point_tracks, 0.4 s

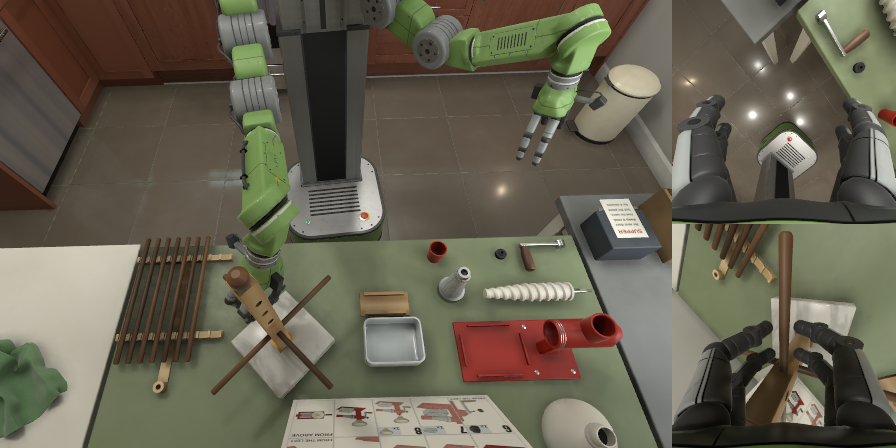R -167 164 712, -24 72 65, 61 -41 68, 22, tips 19 -20 146, 18 19 146, -18 19 146, -18 -19 147. L 500 -207 853, 16 61 78, -63 67 -39, 126, tips 18 74 147, 18 -74 147, -18 -74 147, -18 74 147. Base. Camera 854, -2 -50 -86
0: (259.1, 266.2, 0.633)
1: (245.0, 309.6, 0.698)
2: (261.0, 297.9, 0.726)
3: (0.019, -0.020, 0.146)
4: (0.018, 0.019, 0.146)
5: (-0.018, 0.019, 0.146)
6: (-0.018, -0.019, 0.147)
10: (556.1, 94.2, 0.760)
11: (527.7, 156.1, 0.824)
12: (551.5, 121.5, 0.882)
13: (0.018, 0.074, 0.147)
14: (0.018, -0.074, 0.147)
15: (-0.018, -0.074, 0.147)
16: (-0.018, 0.074, 0.147)
base: (0.000, 0.000, 0.000)

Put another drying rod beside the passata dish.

0: (255.1, 248.9, 0.616)
1: (240.5, 294.3, 0.681)
2: (257.8, 282.9, 0.710)
10: (556.2, 94.3, 0.760)
11: (527.8, 156.2, 0.824)
12: (551.5, 121.6, 0.882)
